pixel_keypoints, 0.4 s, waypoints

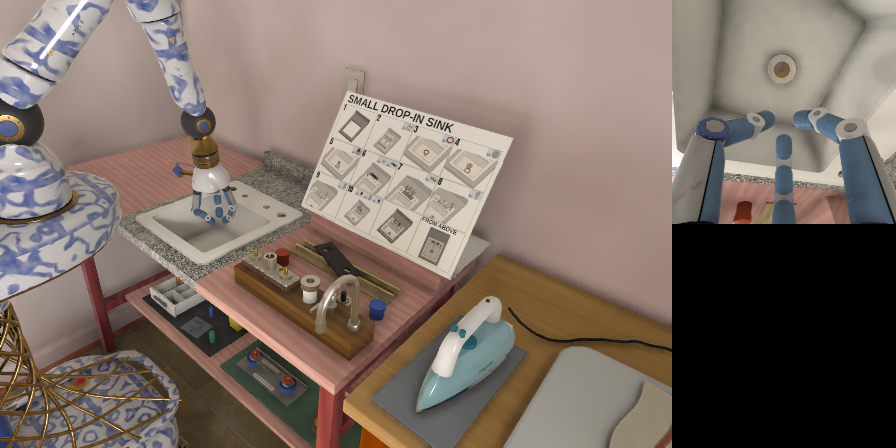R -292 -17 1149, 3 82 57, 77 -38 51, 21, tips 0 -19 145, 17 10 145, -16 9 145. Base. Camera 1340, 6 -86 -51

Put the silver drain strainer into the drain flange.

R390412411399485422419472414t500497502i503502502m496502502 B500500500
